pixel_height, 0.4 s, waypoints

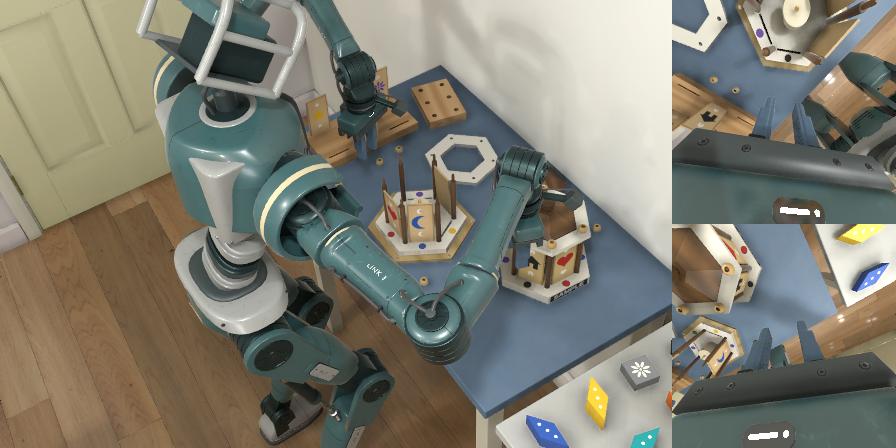R 183 1171 947, 0 100 0, 14 0 -99, 36. L -80 1226 1301, 1 100 0, -59 0 -81, 26. Base. Camera 1413, -9 74 66, 99 12 0

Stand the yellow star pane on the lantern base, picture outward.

R517251242 L344123178500451500500 B500500500
